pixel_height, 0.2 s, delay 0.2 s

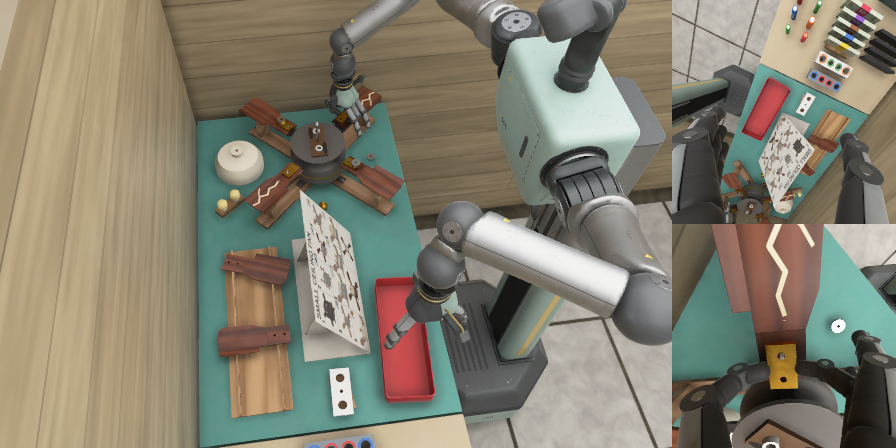R 20 1438 1380, 2 100 -1, 79 -2 -61, 24, tips 0 -23 128, 23 81 144, 0 19 130, -23 79 144. L 165 1065 478, 0 100 0, -89 0 -46, 126, tips 0 76 145, 23 -74 147, 0 -74 147, -23 -74 147. Base. Camera 1565, 0 83 56, 100 0 0

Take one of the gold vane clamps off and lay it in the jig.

R344114148500498500485t500507497i500497501m500488494r500499501 L423325499500500500500 B500500500
